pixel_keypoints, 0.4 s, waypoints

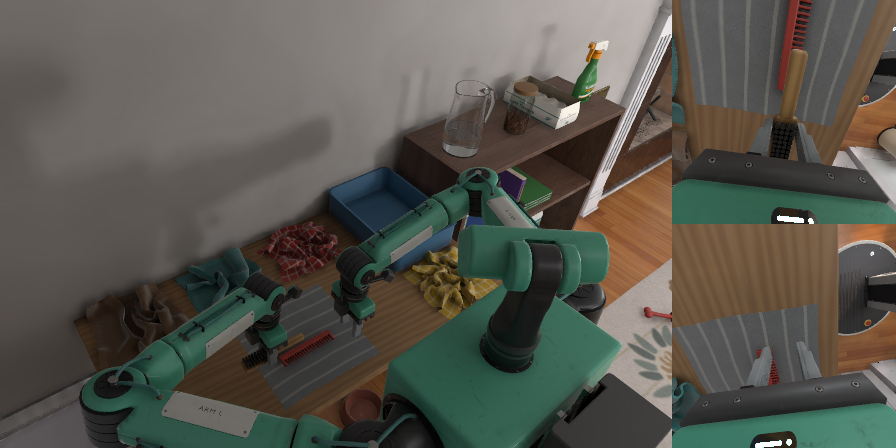R 36 251 1359, -5 75 66, 59 56 -59, 37. L -160 301 1281, -4 75 66, 58 55 -60, 33. Base. Camera 1158, 4 -75 -66

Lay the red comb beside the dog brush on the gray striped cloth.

R540599498528637497541657500 L457625538463683538453664534 B500500500
